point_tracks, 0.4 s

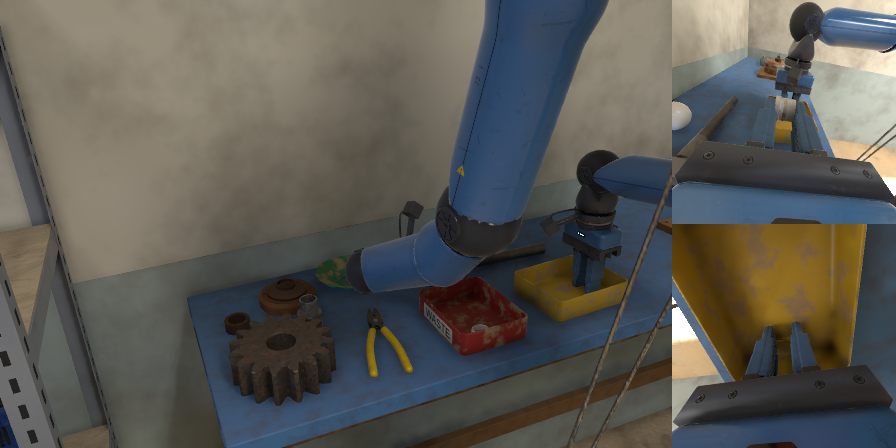R 476 112 1108, 7 91 40, -37 -35 86, 21. L 261 35 1027, 94 -19 29, 34 35 -87, 23. Base. Camera 595, -7 -91 -40
0: (592.2, 224.3, 1.060)
1: (593.3, 286.7, 1.090)
2: (577.3, 277.3, 1.125)
10: (422.3, 256.8, 0.992)
11: (490.3, 247.4, 1.008)
12: (476.4, 238.0, 1.045)
base: (0.000, 0.000, 0.000)

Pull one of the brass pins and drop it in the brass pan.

0: (592.0, 224.1, 1.060)
1: (596.2, 288.2, 1.084)
2: (574.4, 275.4, 1.132)
10: (422.3, 256.8, 0.992)
11: (486.5, 244.8, 1.018)
12: (479.9, 240.4, 1.036)
